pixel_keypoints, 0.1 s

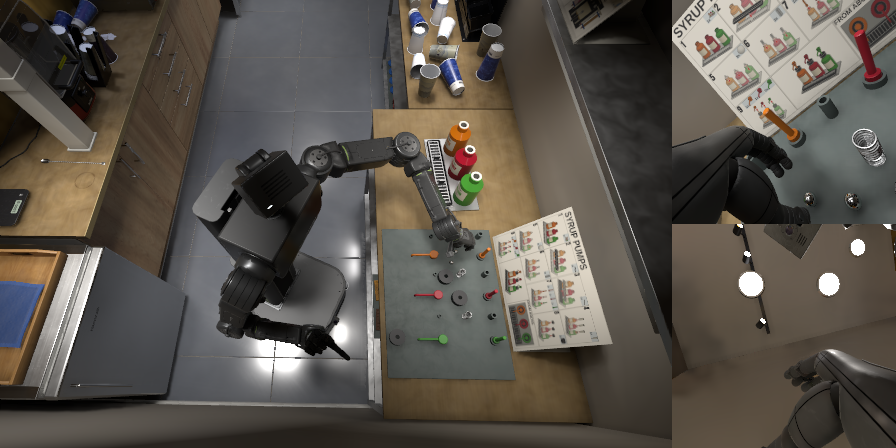R 1 308 852, 65 21 -73, -52 -58 -63, 81, tips 13 -10 103, 18 89 104, 3 90 105, -11 90 102, -24 88 86. L 454 89 1284, 1 43 90, -99 9 -3, 39, tips 12 -13 105, 20 -65 105, 6 -65 106, -8 -34 55, -18 -33 50. Base. Camera 1275, -1 -42 -91

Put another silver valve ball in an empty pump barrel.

R471655500t500500500i500500500m500500500r500500500l500500500 L632517508615537507627535507t500496500i500503500m500504500r500500500l500500500
